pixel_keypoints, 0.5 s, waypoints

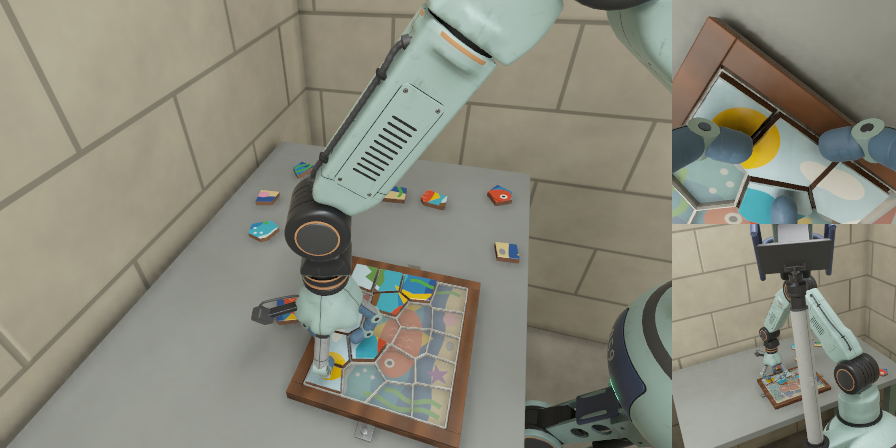R -4 186 640, 6 77 64, 21 -63 74, 48, tips 0 -30 133, 27 16 134, -30 18 135. Base. Camera 580, -5 -77 -64

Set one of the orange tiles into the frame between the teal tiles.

R531511612516612611544574588t500496502i503501502m501500500 B500500500
